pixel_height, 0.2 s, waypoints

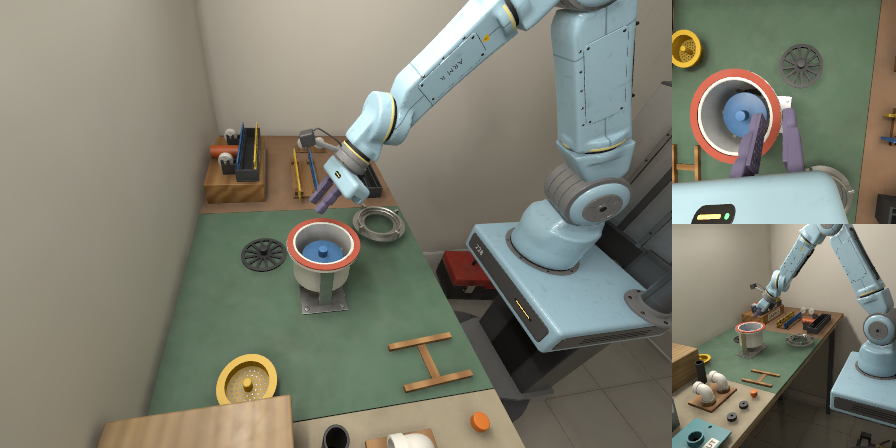R -8 350 477, -58 78 -23, -41 -3 91, 21. Camera 513, 5 65 76, 100 -8 0

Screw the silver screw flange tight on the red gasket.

R325196160504500490500
